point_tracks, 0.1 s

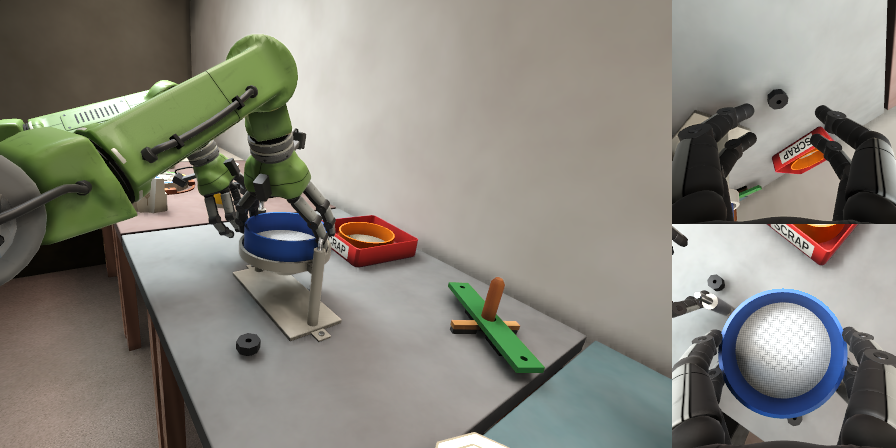R -81 7 596, 3 71 70, 95 20 -25, 126, tips 19 -73 146, 18 70 147, -18 70 147, -18 -73 145. L -200 -12 770, 32 75 57, 10 -63 77, 65, tips 18 41 147, 18 -40 147, -18 -40 147, -18 40 147. Base. Camera 355, 11 -93 -34
0: (275.3, 168.1, 0.512)
1: (247.4, 218.4, 0.615)
2: (327.5, 236.6, 0.578)
3: (0.019, -0.073, 0.146)
4: (0.018, 0.070, 0.147)
5: (-0.018, 0.070, 0.147)
6: (-0.018, -0.073, 0.145)
10: (213.0, 170.4, 0.701)
11: (247.5, 205.6, 0.803)
12: (235.5, 230.0, 0.737)
13: (0.018, 0.041, 0.147)
14: (0.018, -0.040, 0.147)
15: (-0.018, -0.040, 0.147)
16: (-0.018, 0.040, 0.147)
base: (0.000, 0.000, 0.000)

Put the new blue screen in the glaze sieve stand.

0: (275.2, 169.9, 0.513)
1: (252.3, 220.9, 0.613)
2: (321.9, 236.7, 0.581)
3: (0.019, -0.069, 0.147)
4: (0.018, 0.063, 0.149)
5: (-0.018, 0.063, 0.149)
6: (-0.018, -0.064, 0.148)
10: (213.0, 170.4, 0.701)
11: (247.4, 205.6, 0.803)
12: (235.5, 230.1, 0.737)
15: (-0.018, -0.041, 0.147)
